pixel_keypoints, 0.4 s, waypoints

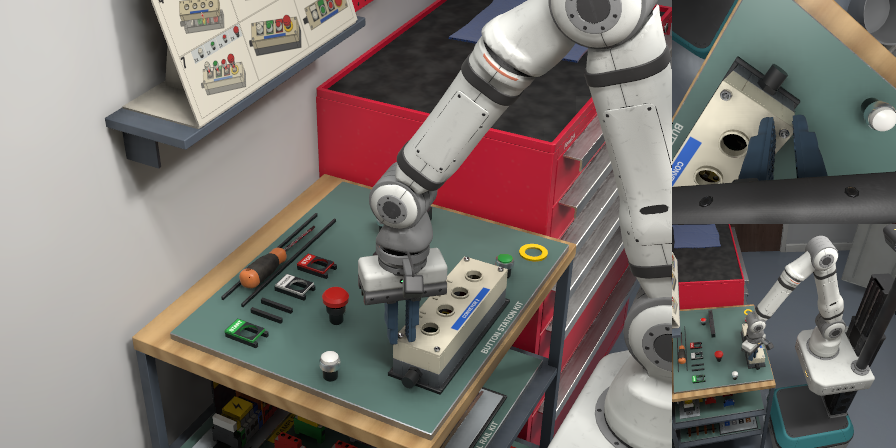R 90 149 1441, 2 83 56, -98 12 -14, 14. Base. Camera 1799, -3 -84 -54

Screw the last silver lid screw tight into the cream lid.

R566553500571657500557661501
